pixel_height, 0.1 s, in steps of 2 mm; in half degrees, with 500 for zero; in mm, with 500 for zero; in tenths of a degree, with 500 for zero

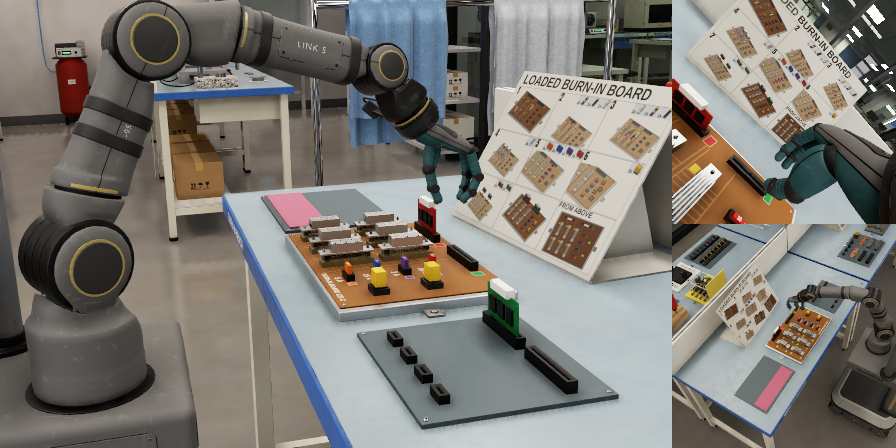R 159 263 1112, 2 100 2, 97 -3 24, 23, tips 13 21 105, 18 57 106, 4 57 106. Base. Camera 1185, -1 26 96, 100 3 0

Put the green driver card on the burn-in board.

R462206461500500499499t500500499i500500500m500501500 B500500500
